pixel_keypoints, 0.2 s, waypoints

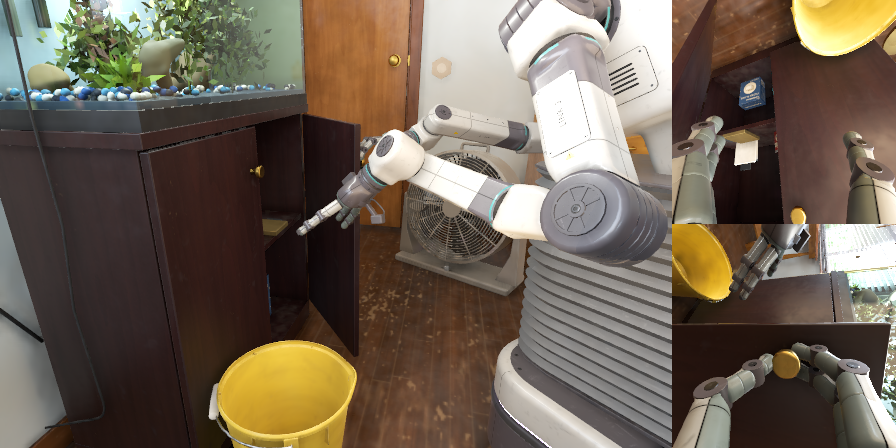R 66 -162 1051, -83 40 -39, -21 -87 -44, 16, tips 0 -18 144, 12 16 145, -12 15 145. L -25 1 903, -61 58 54, -58 14 -80, 126, tips 0 75 146, 12 -74 147, -12 -74 147. Camera 852, -1 -94 -34

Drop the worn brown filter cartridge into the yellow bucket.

R570378530539407521539397527t500520491i500487495m500488496 L518448519467508518503490518t500500500i500500499m500500500
